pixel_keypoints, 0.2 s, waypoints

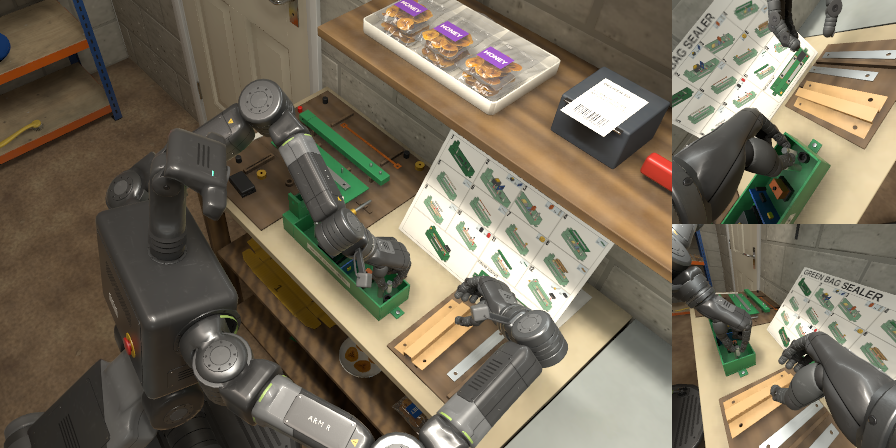R 241 160 1225, -46 36 81, 17 -86 48, 35, tips 15 22 124, 21 72 125, 4 72 125, -12 73 122, -28 74 109. L 115 126 1348, 2 63 78, -97 21 -15, 1, tips 15 -34 125, 16 -56 126, 7 -45 63, -10 -43 56, -22 -41 51. Base. Camera 2000, 0 -63 -77

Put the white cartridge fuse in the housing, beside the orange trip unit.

R665596500622644499624601501t500500500i500500500m500500500r500500500 L555543507549594507556592506t502488497i502513496m500500500r500500500l501501500 B500500500
